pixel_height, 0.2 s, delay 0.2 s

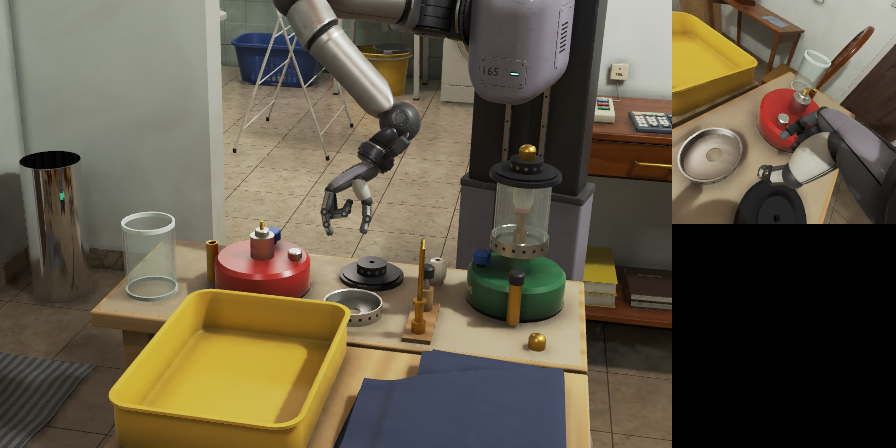R 27 608 1505, 5 89 -45, -100 7 2, 28, tips 12 12 104, 12 67 106, 5 37 62, -9 34 55. Base. Camera 720, 1 37 93, 100 -2 0

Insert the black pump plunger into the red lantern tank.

R389239107465475499500t500500500i500500500m500500499r500500500 B500500500
